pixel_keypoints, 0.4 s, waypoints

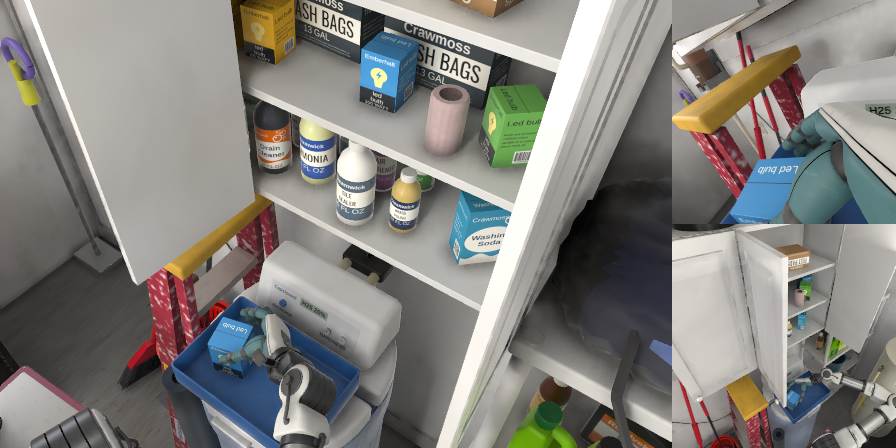R -187 212 1119, -81 17 55, 30 -70 65, 89, tips 15 -5 124, 21 99 125, 4 99 125, -12 99 122. Camera 1991, 1 -69 -73

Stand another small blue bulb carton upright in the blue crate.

R453582378394613420441554414t500500500i500500500m500500500r500500500
